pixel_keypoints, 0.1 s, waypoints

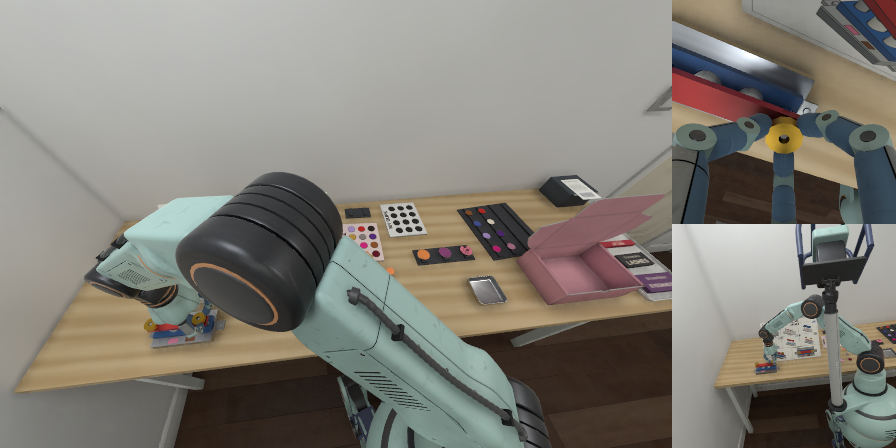R -347 237 564, -1 64 76, 100 2 -1, 24, tips 0 -20 146, 17 10 146, -17 10 146. Base. Camera 659, 0 -64 -77

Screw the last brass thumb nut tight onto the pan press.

R335610499350640496373637502t500495500i506503500m495503500 B500500500
